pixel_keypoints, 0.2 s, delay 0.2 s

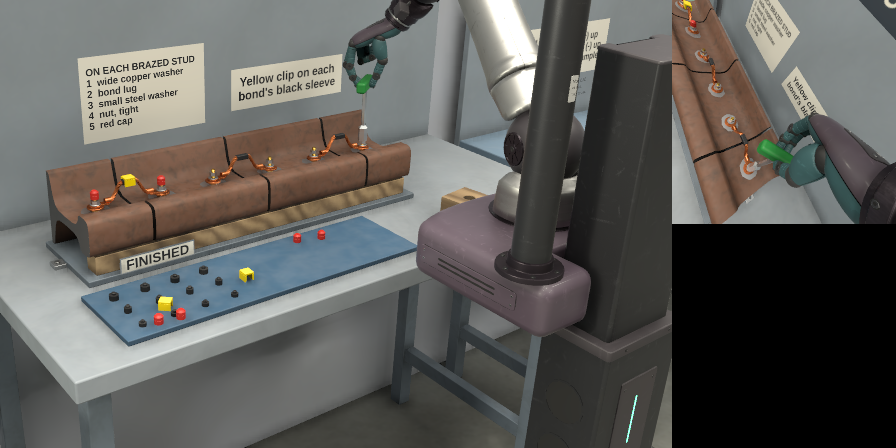R 61 -299 1872, -4 91 42, -96 -16 25, 14, tips 15 33 124, 23 61 125, 7 62 124, -10 43 56, -22 42 51. Base. Camera 1539, 4 -91 -41

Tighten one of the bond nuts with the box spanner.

R531203501530290498526286503t504530487i498484494m499487494r500500500l501499500 B500500500
